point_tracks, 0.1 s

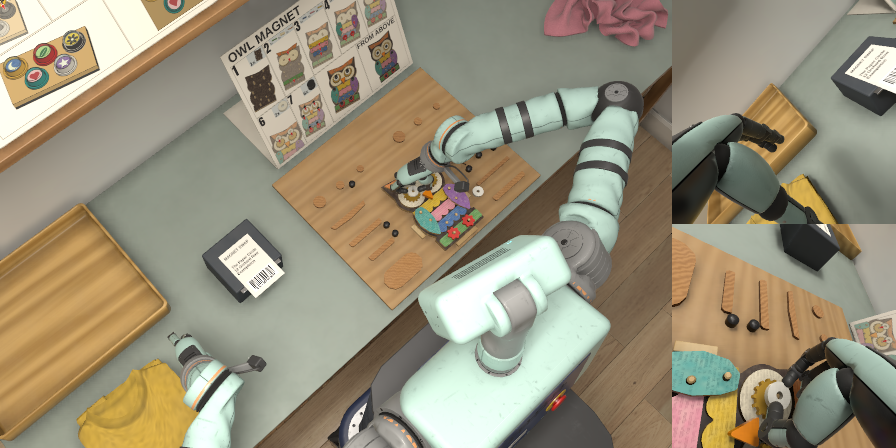R 165 -71 1536, 15 39 91, -99 10 12, 10, tips 15 23 91, 15 55 91, 5 37 56. L -236 236 1238, -1 38 93, 67 69 -27, 81, tips 13 10 103, 18 -89 104, 3 -90 105. Base. Camera 1431, 2 -38 -93
0: (408.5, 163.9, 1.427)
1: (418.8, 189.2, 1.534)
2: (404.9, 190.7, 1.538)
3: (0.015, 0.023, 0.091)
4: (0.015, 0.055, 0.091)
5: (0.005, 0.037, 0.056)
10: (186.0, 344.3, 1.127)
11: (216.7, 381.6, 1.225)
12: (180.5, 338.5, 1.252)
13: (0.013, 0.010, 0.103)
14: (0.018, -0.089, 0.104)
15: (0.003, -0.090, 0.105)
base: (0.000, 0.000, 0.000)

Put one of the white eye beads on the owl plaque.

0: (407.9, 164.4, 1.431)
1: (416.3, 190.3, 1.538)
2: (406.9, 191.3, 1.540)
3: (0.015, 0.026, 0.090)
4: (0.015, 0.053, 0.090)
10: (186.0, 344.4, 1.127)
11: (216.7, 381.7, 1.225)
12: (180.5, 338.6, 1.252)
